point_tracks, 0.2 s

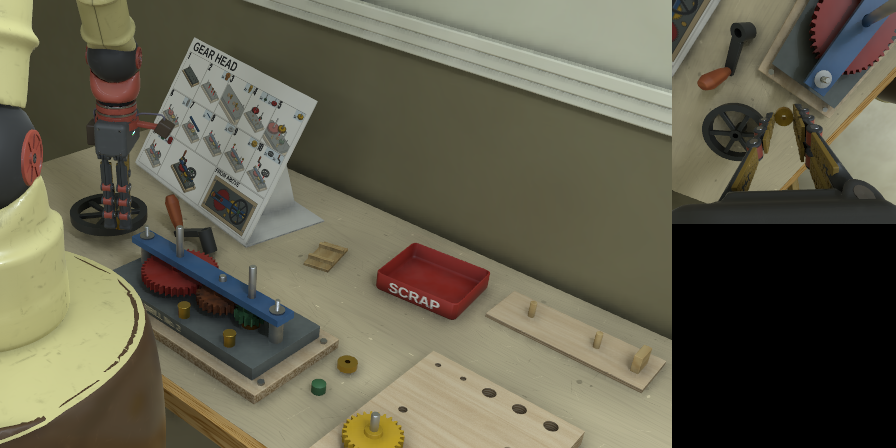R -370 -20 1463, -8 88 47, -5 47 -88, 30. Base. Camera 823, 8 -87 -48
0: (117.4, 147.1, 1.406)
1: (124.2, 204.7, 1.485)
2: (116.3, 217.9, 1.441)
base: (0.000, 0.000, 0.000)

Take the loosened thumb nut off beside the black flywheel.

0: (116.5, 160.3, 1.422)
1: (126.0, 217.7, 1.497)
2: (113.1, 228.1, 1.462)
